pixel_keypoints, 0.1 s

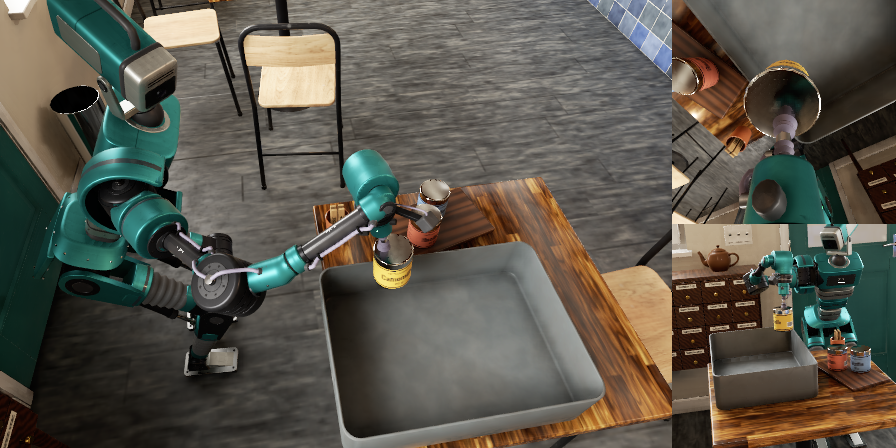R 92 45 846, 23 64 73, -23 76 -60, 0. Camera 915, -2 -63 -78

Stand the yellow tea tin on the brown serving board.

R540441534550500533550512533
